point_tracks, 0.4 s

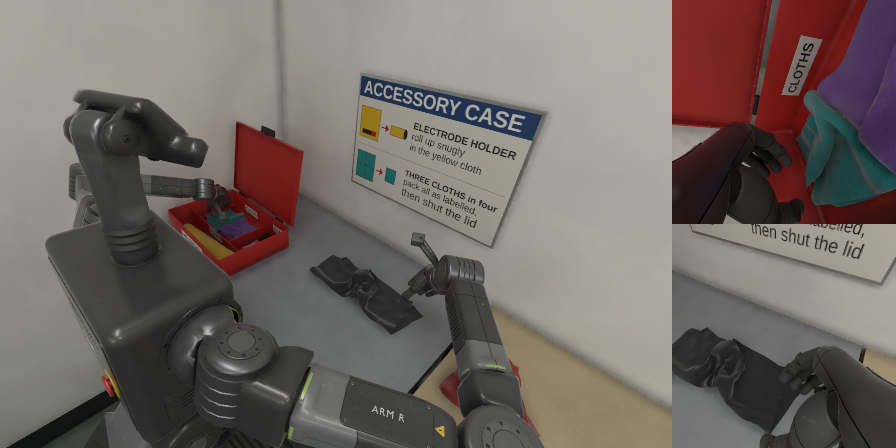R 183 169 823, -52 59 62, 57 -30 77, 60, tips 14 9 124, 21 84 125, 4 84 125, -13 85 122, -28 87 109. L -487 -69 1306, -57 39 72, -59 41 -69, 38, tips 15 -20 124, 21 -73 125, 4 -73 126, -12 -74 121, -28 -76 109. Base. Camera 1559, 5 -83 -55
0: (441.5, 265.7, 0.749)
1: (400.7, 297.3, 0.793)
2: (413.2, 282.8, 0.854)
3: (0.014, 0.009, 0.124)
4: (0.021, 0.084, 0.125)
5: (0.004, 0.084, 0.125)
6: (-0.013, 0.085, 0.122)
7: (-0.028, 0.087, 0.109)
10: (223.6, 192.2, 1.220)
11: (207.7, 208.6, 1.286)
12: (219.9, 203.2, 1.326)
13: (0.015, -0.020, 0.124)
14: (0.021, -0.073, 0.125)
15: (0.004, -0.073, 0.126)
16: (-0.012, -0.074, 0.121)
17: (-0.028, -0.076, 0.109)
base: (0.000, 0.000, 0.000)

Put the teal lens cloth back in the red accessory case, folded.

0: (441.7, 265.8, 0.750)
1: (400.8, 297.3, 0.793)
2: (413.3, 282.7, 0.854)
3: (0.015, 0.009, 0.124)
10: (222.0, 193.1, 1.226)
11: (207.1, 209.7, 1.295)
12: (219.3, 204.1, 1.334)
13: (0.015, -0.021, 0.124)
15: (0.004, -0.074, 0.125)
